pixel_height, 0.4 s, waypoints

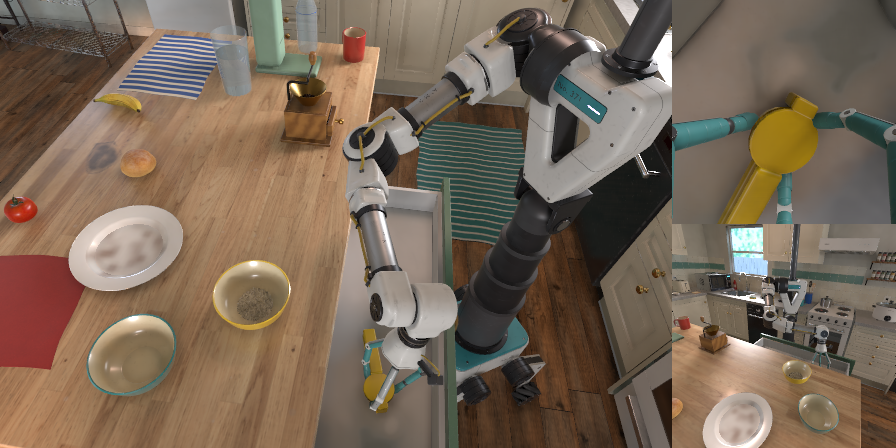R 106 940 343, -22 96 -14, -97 -23 -8, 57, tips 0 -34 198, 30 18 199, -31 18 199. Base. Camera 971, 1 76 65, 100 -1 0

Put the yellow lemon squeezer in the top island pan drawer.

R378390022500500500485t500527493i465482488m537479486 B500500500
